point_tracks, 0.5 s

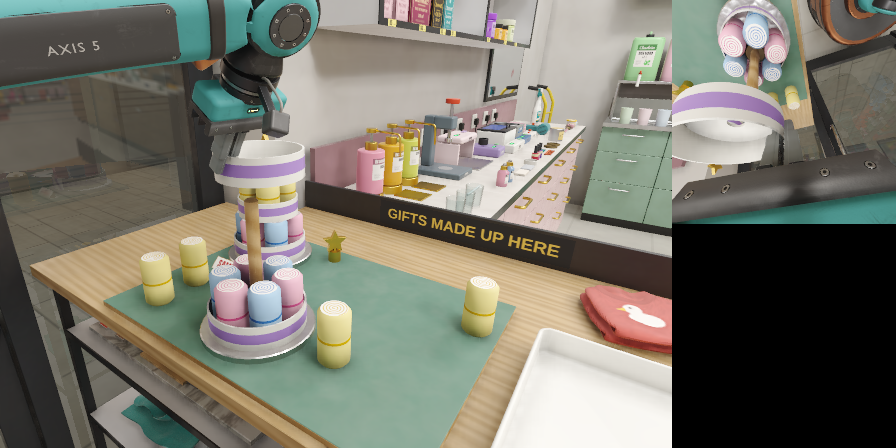R -161 -86 578, -41 66 63, -65 28 -71, 3. Camera 446, 1 -93 -36
0: (243.9, 88.1, 0.502)
1: (227.7, 160.3, 0.586)
2: (213.7, 163.2, 0.569)

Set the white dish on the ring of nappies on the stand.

0: (232.3, 105.8, 0.502)
1: (216.5, 175.8, 0.585)
2: (204.1, 178.6, 0.570)
